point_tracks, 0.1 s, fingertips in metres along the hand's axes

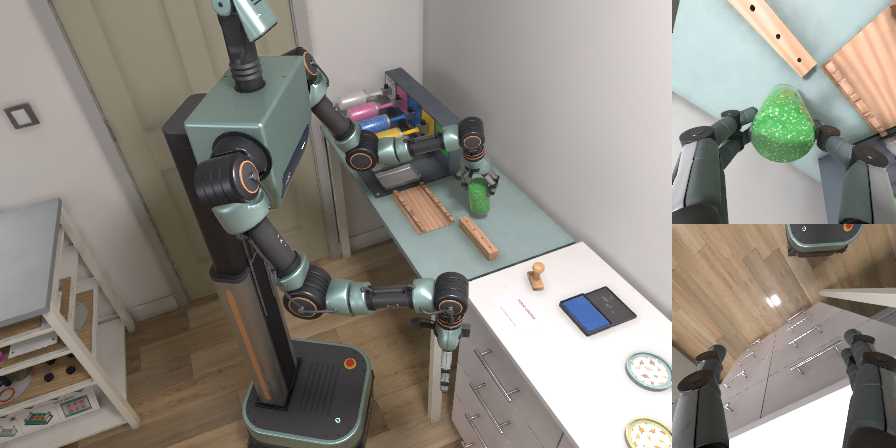R 261 318 1180, 10 74 66, 21 -67 71, 126, tips 0 -75 146, 12 74 147, -12 74 147. L 446 -112 1559, 29 60 75, -85 -20 49, 53, tips 0 35 145, 12 -35 146, -12 -35 146. Base. Camera 1976, -10 -74 -66
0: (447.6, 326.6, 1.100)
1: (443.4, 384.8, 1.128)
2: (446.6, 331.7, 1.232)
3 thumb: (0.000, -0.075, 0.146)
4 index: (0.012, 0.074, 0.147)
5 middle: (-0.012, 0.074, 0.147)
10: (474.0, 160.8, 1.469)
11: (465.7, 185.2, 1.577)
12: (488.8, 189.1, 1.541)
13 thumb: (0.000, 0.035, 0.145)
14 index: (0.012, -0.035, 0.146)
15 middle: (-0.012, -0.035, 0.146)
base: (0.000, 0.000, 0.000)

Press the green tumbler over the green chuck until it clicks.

0: (447.5, 326.5, 1.100)
1: (443.3, 384.8, 1.128)
2: (446.6, 331.7, 1.232)
10: (456.0, 161.3, 1.479)
11: (455.6, 181.9, 1.588)
12: (473.2, 185.0, 1.556)
13 thumb: (0.000, 0.002, 0.133)
14 index: (0.012, -0.007, 0.139)
15 middle: (-0.012, -0.007, 0.138)
